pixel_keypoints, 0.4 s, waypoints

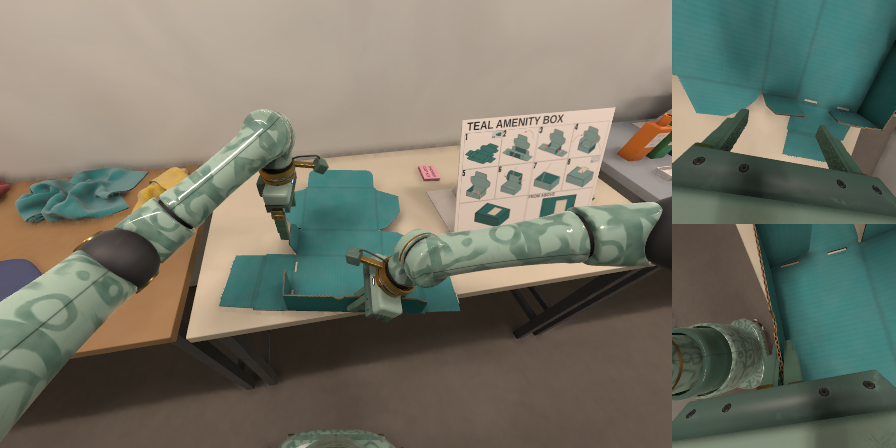R 38 171 537, -49 57 66, 2 -75 66, 3. L -112 -15 591, 1 66 75, -2 75 -66, 94. Base. Head 0 49. Camera 1334, 0 -66 -75

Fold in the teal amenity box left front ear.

R551583501517624505516613497 L447443542452527539458475534 B500500500
